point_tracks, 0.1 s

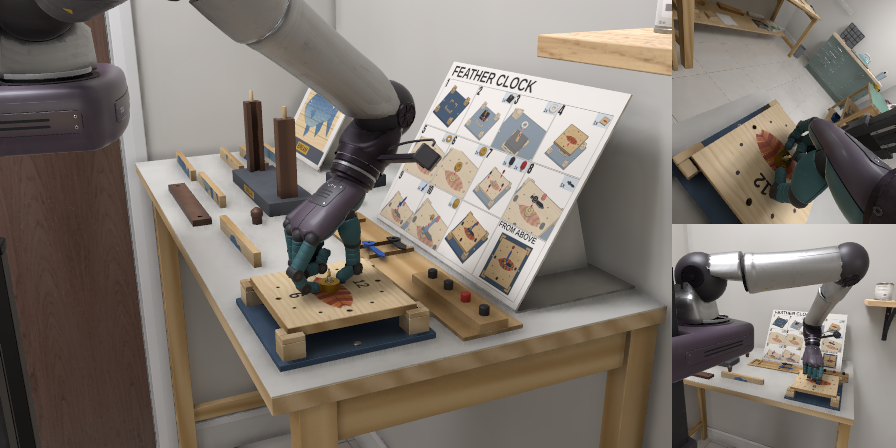R -11 82 904, 2 94 33, -76 23 -60, 17, tips 17 25 106, 18 69 108, 6 44 74, -10 40 66, -21 39 60. Base. Camera 410, -2 -95 -32
0: (323.5, 196.4, 0.864)
1: (337.7, 284.6, 0.915)
2: (314.7, 293.0, 0.892)
3: (0.017, 0.025, 0.106)
4: (0.018, 0.069, 0.108)
5: (0.006, 0.044, 0.074)
6: (-0.010, 0.040, 0.066)
7: (-0.021, 0.039, 0.060)
base: (0.000, 0.000, 0.000)

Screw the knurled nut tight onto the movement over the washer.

0: (323.9, 196.5, 0.863)
1: (330.9, 283.3, 0.918)
2: (321.9, 295.2, 0.885)
3: (0.017, 0.024, 0.106)
6: (-0.010, 0.040, 0.065)
